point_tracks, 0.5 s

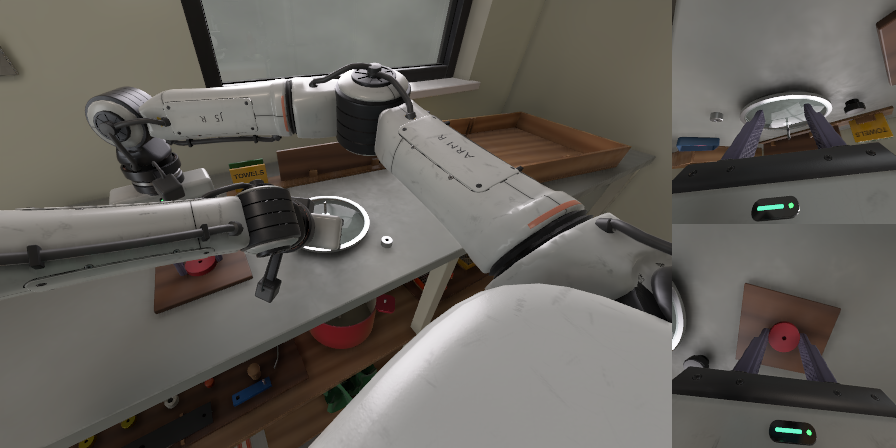R -258 68 476, 0 78 63, -83 35 -43, 53. L -37 20 516, 14 9 99, -98 -12 15, 70. Camera 378, 0 -78 -63
0: (172.8, 207.4, 0.400)
1: (218.4, 251.4, 0.492)
2: (177.5, 267.1, 0.461)
10: (301.0, 228.7, 0.397)
11: (295.7, 229.8, 0.522)
12: (338.3, 235.3, 0.509)

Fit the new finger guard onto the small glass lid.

0: (166.8, 176.6, 0.374)
1: (214.5, 230.0, 0.463)
2: (174.3, 243.8, 0.435)
10: (301.2, 232.5, 0.404)
11: (296.1, 234.1, 0.528)
12: (338.2, 239.4, 0.515)
